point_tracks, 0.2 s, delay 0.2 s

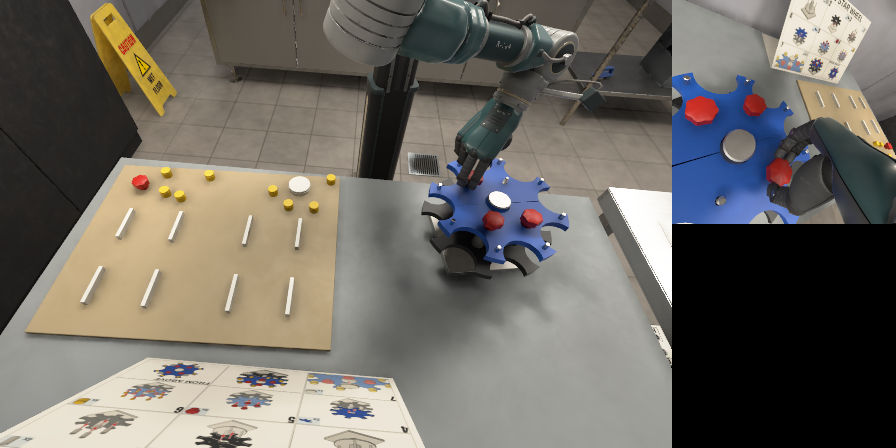R 271 -94 644, 3 54 84, -70 61 -38, 30, tips 15 23 124, 24 67 126, 6 69 125, -10 43 56, -22 42 51. Base. Camera 611, 4 -59 -81
0: (498.1, 126.1, 0.544)
1: (481.2, 167.7, 0.654)
2: (467.2, 182.2, 0.635)
3: (0.015, 0.023, 0.124)
4: (0.024, 0.067, 0.126)
5: (0.006, 0.069, 0.125)
6: (-0.010, 0.043, 0.056)
7: (-0.022, 0.042, 0.051)
base: (0.000, 0.000, 0.000)

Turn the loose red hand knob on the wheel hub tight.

0: (502.6, 128.2, 0.542)
1: (471.2, 163.8, 0.660)
2: (476.9, 187.8, 0.629)
3: (0.014, 0.018, 0.125)
4: (0.024, 0.074, 0.126)
5: (0.007, 0.073, 0.125)
6: (-0.010, 0.041, 0.060)
7: (-0.022, 0.041, 0.055)
